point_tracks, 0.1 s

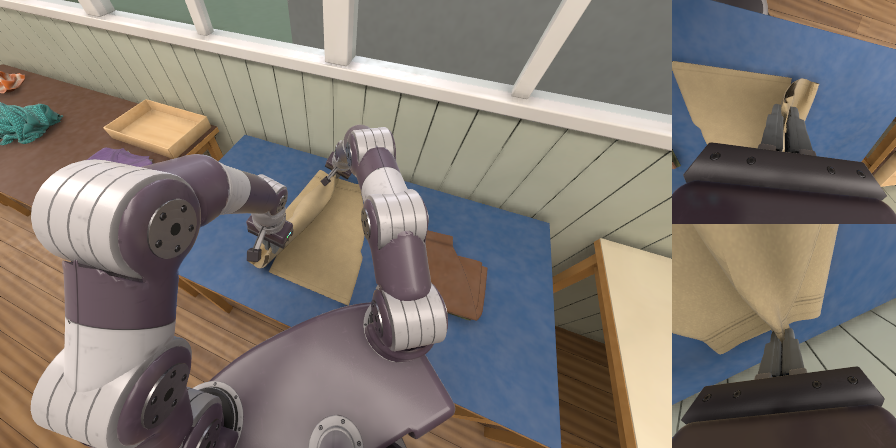R 1 -197 996, -14 9 99, -87 -49 -8, 6. L -168 58 676, -16 50 85, -90 -42 8, 10. Base. Head -25 56. Camera 1589, 0 -56 -83
0: (340.3, 162.5, 0.878)
1: (338.3, 174.2, 0.997)
2: (332.5, 170.8, 0.995)
10: (268.9, 221.9, 0.574)
11: (266.6, 242.3, 0.677)
12: (276.6, 247.2, 0.675)
base: (0.000, 0.000, 0.000)
head: (-0.435, 0.977)

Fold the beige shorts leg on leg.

0: (340.2, 162.5, 0.877)
1: (338.2, 174.1, 0.997)
2: (332.4, 170.8, 0.995)
10: (268.6, 222.0, 0.574)
11: (267.2, 242.8, 0.677)
12: (275.7, 246.9, 0.675)
base: (-0.022, -0.015, 0.001)
